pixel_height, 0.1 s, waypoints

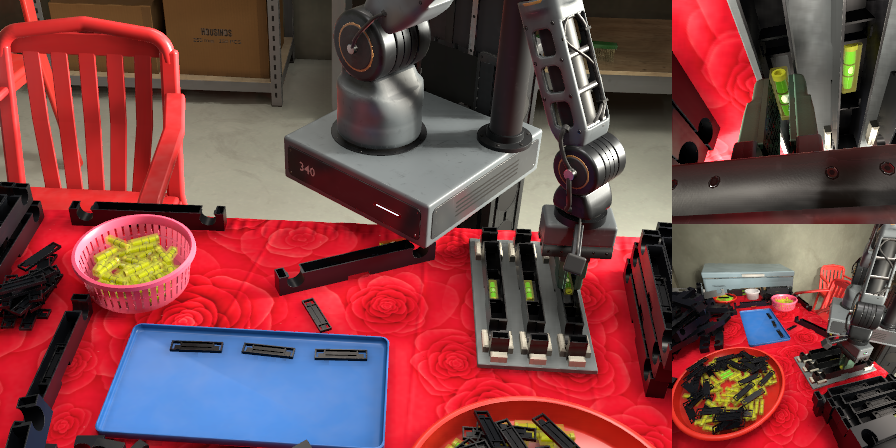R 335 808 1002, 1 100 -1, -100 1 8, 11. Base. Camera 866, 0 58 81, 100 0 0

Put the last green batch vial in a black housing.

R568274057500501500505 B500500500
